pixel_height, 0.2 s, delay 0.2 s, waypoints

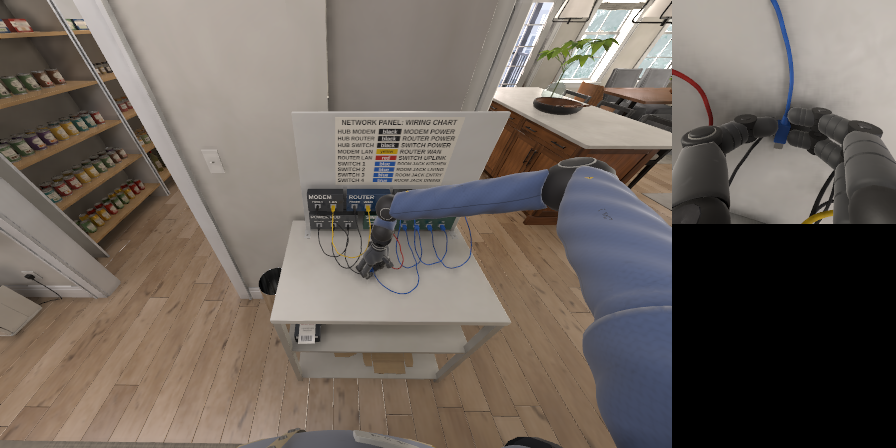R 154 813 584, -3 100 6, -87 0 -49, 10, tips 0 -19 159, 15 14 161, -15 15 161. Base. Head 0 42. Camera 820, 0 67 74, 100 0 0

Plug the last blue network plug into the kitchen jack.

R371270008500500500490t500504497i500495498m500495497 B500500500 E501500
